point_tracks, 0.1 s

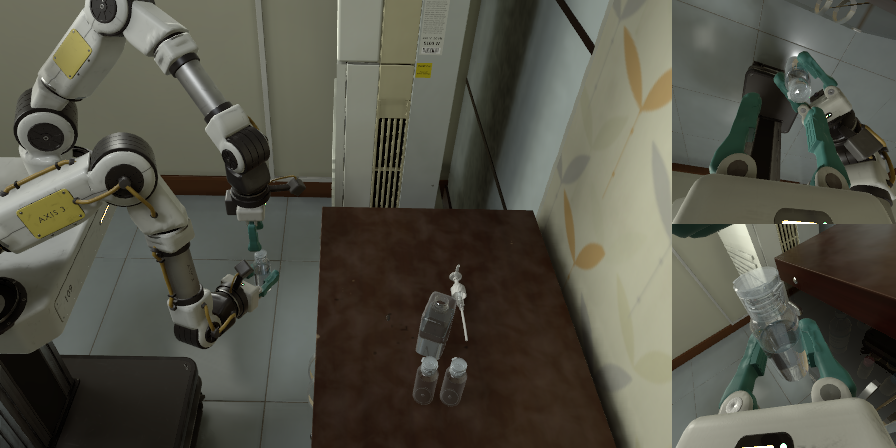R -144 98 1150, 50 -42 76, 86 36 -36, 28. L -152 18 1092, -1 73 69, 4 69 -73, 43. Camera 870, 1 -73 -69
0: (224.0, 304.1, 1.059)
1: (253.0, 267.8, 1.159)
2: (272.6, 277.2, 1.142)
10: (248.6, 183.5, 1.009)
11: (253.3, 244.6, 1.069)
12: (255.4, 221.2, 1.115)

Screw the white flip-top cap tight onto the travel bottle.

0: (226.9, 300.9, 1.053)
1: (257.0, 265.3, 1.152)
2: (274.4, 273.6, 1.136)
10: (241.0, 162.3, 1.022)
11: (245.7, 223.9, 1.081)
12: (248.1, 201.6, 1.127)
